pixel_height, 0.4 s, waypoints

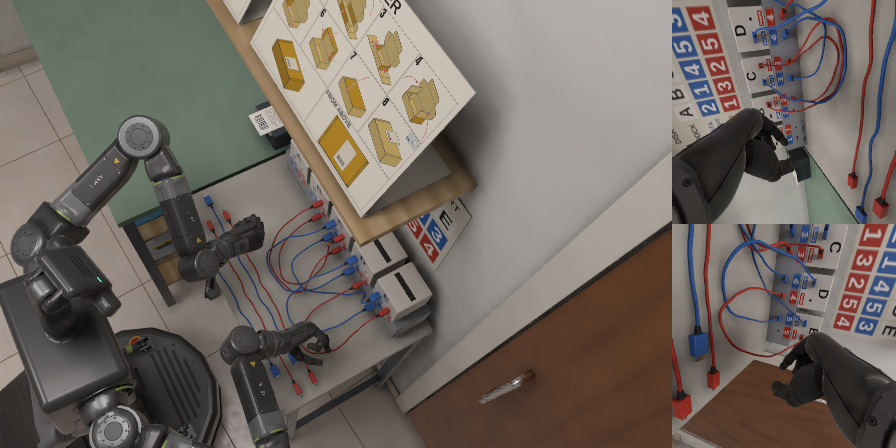R 87 1435 317, 71 56 -42, 52 0 86, 10, tips 15 29 124, 15 65 126, 6 43 74, -10 40 66, -22 39 60. L -105 1421 639, -5 56 83, -100 0 -6, 10, tips 14 -29 125, 15 -64 125, 7 -43 74, -10 -40 66, -21 -39 60. Base. Camera 1544, 8 91 41, 100 -8 0

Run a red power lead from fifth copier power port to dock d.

R314360085500536502500t500500500i500501500m500500500r500500500l500500500 L230209096498466500501t500500500i500500500m500500499l500500500 B500500500
